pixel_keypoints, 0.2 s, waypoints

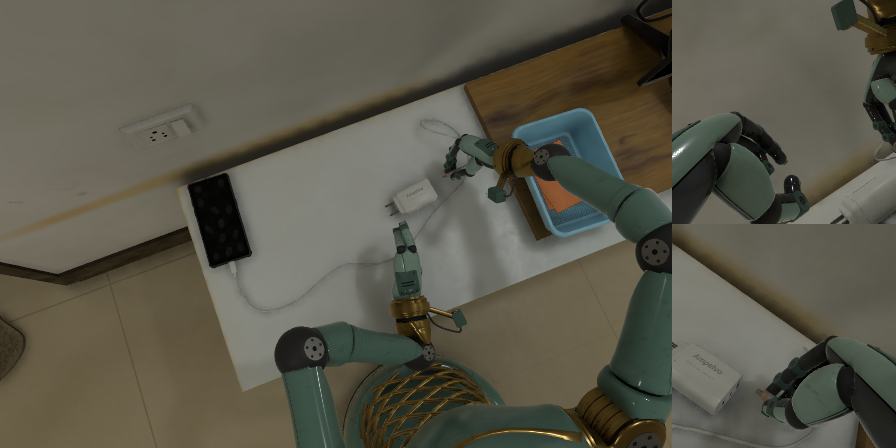R 213 -98 913, -29 40 87, -49 -84 23, 1, tips 13 30 105, 19 44 105, 3 44 106. L 116 13 848, -2 -70 71, 23 69 69, 7, tips 15 -25 91, 15 -53 92, 5 -36 62. Camera 917, -1 -22 -98

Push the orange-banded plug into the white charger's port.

R649372513616429513611419511t502521492i498486493m501492496 L579591499571517501569498497t500500500i500500500m500500499
